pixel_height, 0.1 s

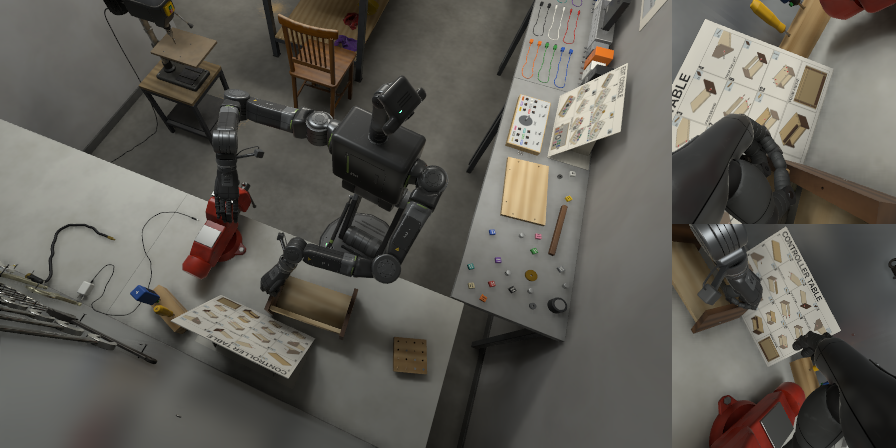R -357 1050 551, -17 99 -1, 7 0 -100, 96, tips 15 -31 112, 21 124 112, 4 124 114, -12 124 110, -29 120 89. L -234 1261 295, 4 96 -27, 88 9 46, 0, tips 18 -41 102, 19 -54 103, 6 -44 69, -10 -41 62, -21 -40 56. Base. Camera 1380, -1 91 41, 100 1 0

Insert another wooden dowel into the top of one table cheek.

R234201330500500500500t500500499i500500500m500500500r500500500l500500500 L274288134500499499500t500503503i499498503m500500502r500500502l500500501 B500500500
